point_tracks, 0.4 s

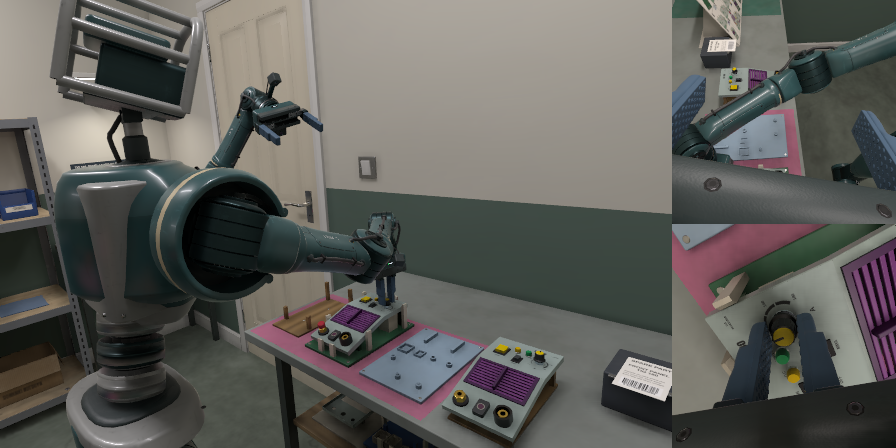R 136 202 1133, 8 97 22, -84 18 -51, 21. L -90 -216 994, 61 53 -59, -79 37 -48, 110. Base. Camera 547, -7 -97 -22
0: (383.2, 255.4, 1.107)
1: (391.3, 295.9, 1.143)
2: (379.6, 300.0, 1.122)
10: (271.0, 112.6, 1.065)
11: (273.4, 139.2, 0.962)
12: (319.5, 124.9, 1.025)
base: (0.000, 0.000, 0.000)

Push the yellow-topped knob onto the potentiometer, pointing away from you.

0: (383.0, 252.4, 1.104)
1: (392.7, 292.6, 1.143)
2: (377.8, 297.7, 1.117)
10: (270.9, 112.4, 1.064)
11: (273.2, 138.9, 0.961)
12: (319.4, 124.6, 1.024)
